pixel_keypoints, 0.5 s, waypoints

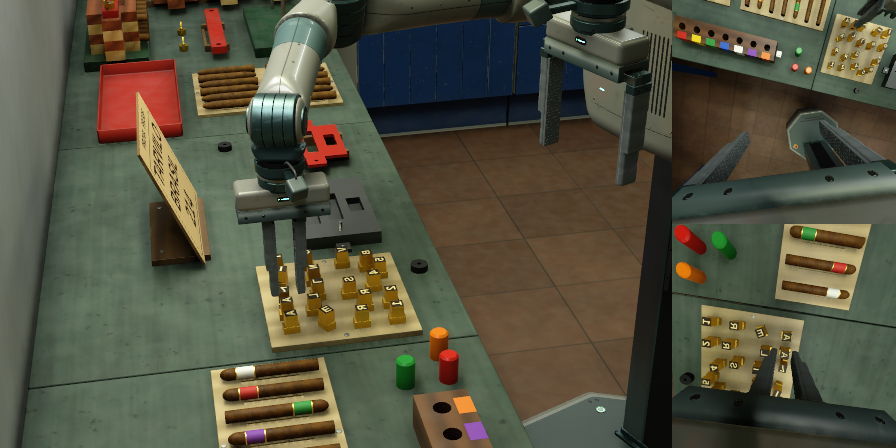R -70 87 1624, 3 88 48, -99 11 -13, 26. L 311 -87 1391, 3 88 48, -51 -40 76, 128. Base. Camera 921, -3 -88 -48

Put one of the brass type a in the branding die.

R447510510466613510435619510 L755258500 B500500500
